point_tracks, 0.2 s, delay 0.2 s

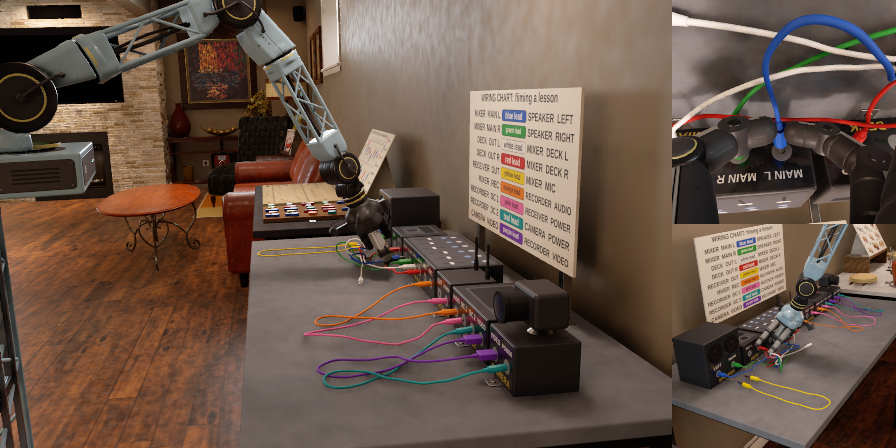R 137 91 1670, 46 83 30, -9 -29 95, 5, tips 0 -19 161, 30 120 161, 0 10 160, -30 125 157. Camera 469, -3 -98 -20
0: (366.3, 219.5, 1.634)
1: (387.0, 258.6, 1.658)
2: (385.4, 255.3, 1.682)
3: (0.000, -0.019, 0.161)
4: (0.030, 0.120, 0.161)
5: (0.000, 0.010, 0.160)
6: (-0.030, 0.125, 0.157)

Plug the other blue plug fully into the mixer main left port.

0: (369.7, 219.0, 1.634)
1: (390.5, 257.6, 1.661)
2: (389.2, 255.0, 1.680)
3: (0.000, 0.004, 0.145)
4: (0.030, 0.126, 0.155)
5: (0.000, -0.020, 0.138)
6: (-0.030, 0.127, 0.155)
